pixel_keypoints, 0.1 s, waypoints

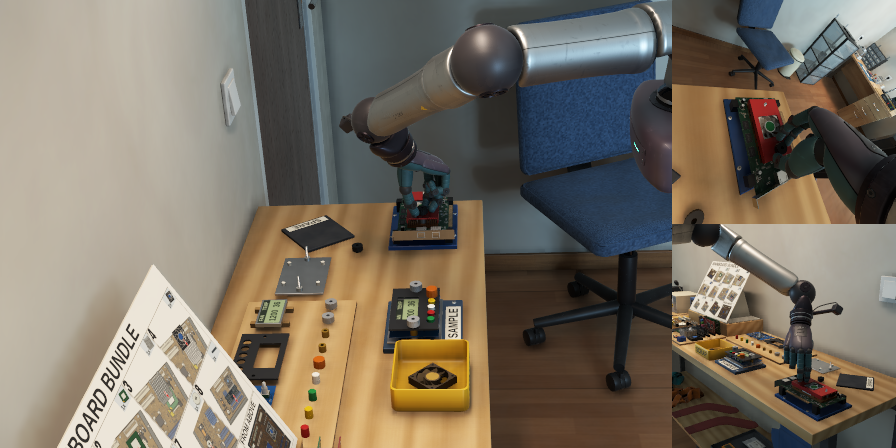R 155 -31 2000, 8 90 44, 76 -34 56, 19, tips 15 31 124, 24 65 125, 6 65 125, -10 40 66, -22 39 59. Base. Camera 1756, -8 -89 -44

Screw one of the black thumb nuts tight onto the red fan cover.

R581382498581479498587467500t500501500i500496500m500496500r500500500l500500500 B500500500
